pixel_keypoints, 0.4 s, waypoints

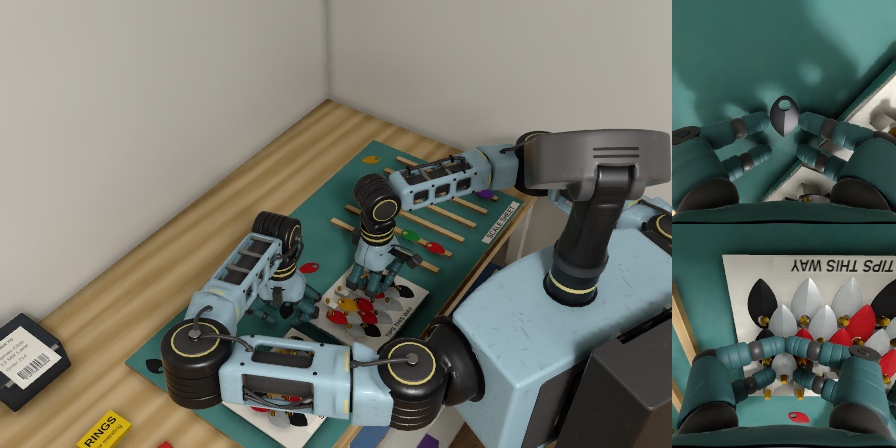R 80 120 1317, 5 74 67, -58 57 -58, 0, tips 19 -6 108, 19 7 108, -19 16 109, -19 -16 109. L -95 180 1294, 2 74 67, 99 5 -9, 24, tips 18 20 109, 19 -20 109, -19 -20 109, -19 20 109. Base. Camera 1023, -2 -72 -69

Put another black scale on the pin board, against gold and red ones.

R540523499544583502536598497t500490501i500509501m500503499r500497499 L444576501458643501440641501t500496501i500504501m500505500r500495500 B500500500
